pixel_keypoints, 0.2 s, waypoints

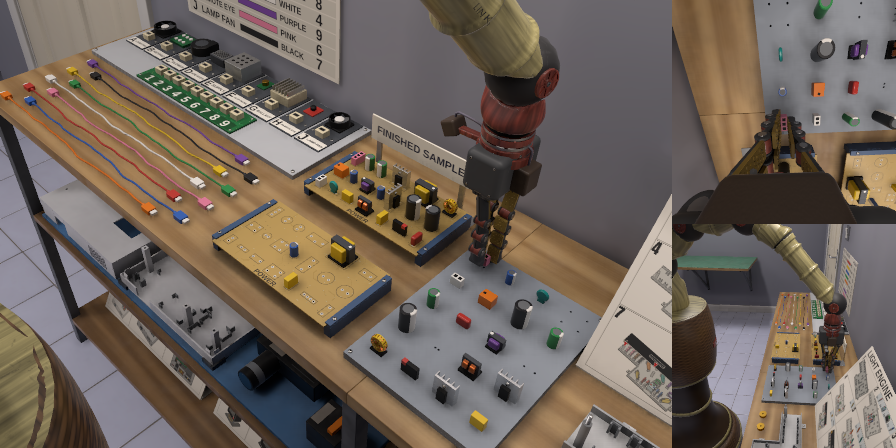R 205 35 936, -1 76 65, -70 46 -54, 9. Camera 668, 1 -76 -65

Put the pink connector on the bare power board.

R658402477647504477640515481
